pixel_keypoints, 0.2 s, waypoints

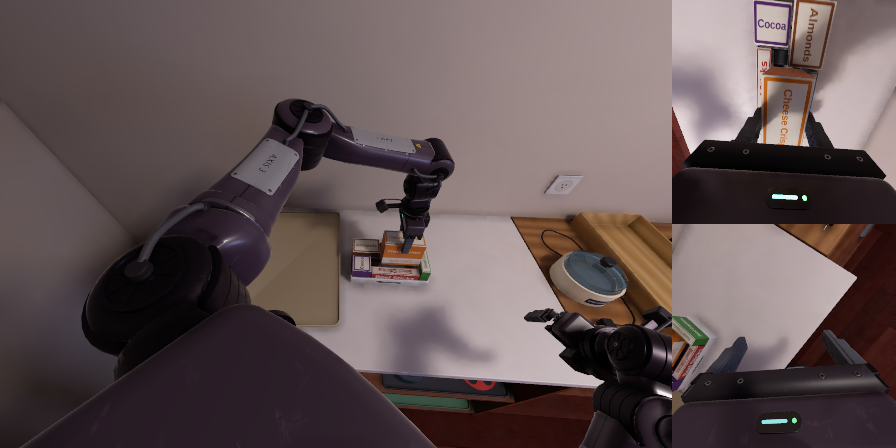R 455 240 505, 23 33 91, 61 68 -40, 110. L 203 50 737, 0 68 73, 6 -73 68, 56. Base. Head 47 47. Camera 733, 0 -68 -74

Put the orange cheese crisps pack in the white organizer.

R764685499 L575482505565512500567538509 B500500500
